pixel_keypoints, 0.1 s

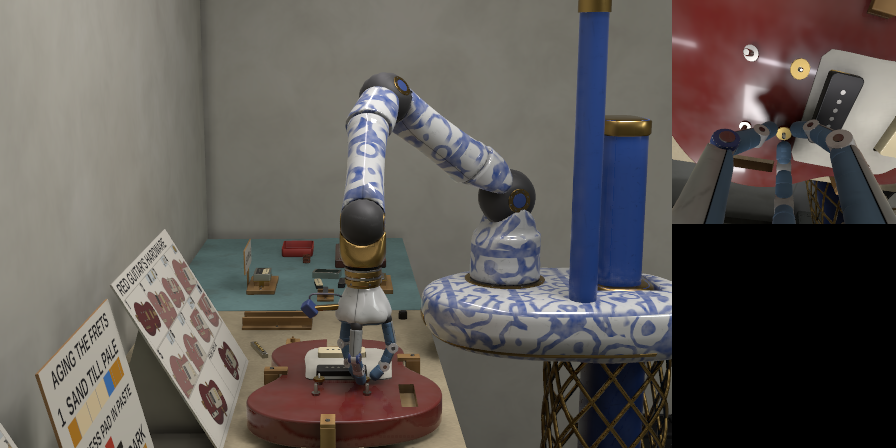R 46 244 1563, 1 98 18, 32 -18 93, 18, tips 0 -17 147, 15 9 147, -15 8 147. Base. Camera 600, -1 -98 -19

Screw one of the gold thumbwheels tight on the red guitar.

R526615500522727498530714501t500500500i500500500m500500500 B500500500
